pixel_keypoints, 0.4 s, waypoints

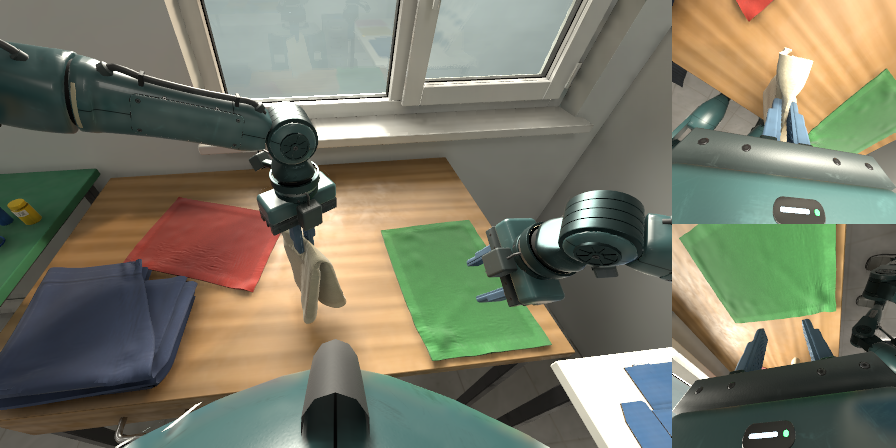R 240 92 483, -13 42 90, 7 91 -41, 50. L -56 34 511, 1 70 71, 83 -41 39, 9. Base. Head 0 46. Camera 1348, 0 -70 -72

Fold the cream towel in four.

R696546500 L459432519471508517462518515 B500500500
